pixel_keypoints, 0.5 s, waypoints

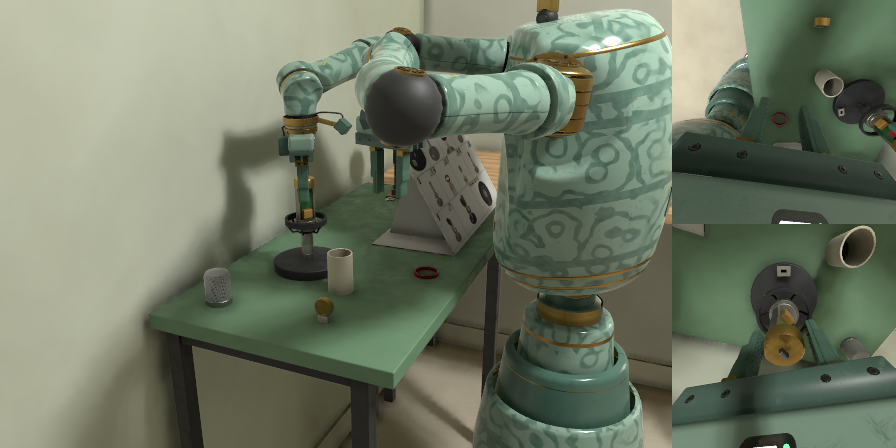R -64 -65 1300, 3 94 33, 3 33 -94, 53. L 91 -61 1104, 2 94 33, -76 -20 62, 37. Base. Camera 528, -3 -94 -33

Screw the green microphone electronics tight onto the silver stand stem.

R465362500469445492466456509 L553340500 B500500500
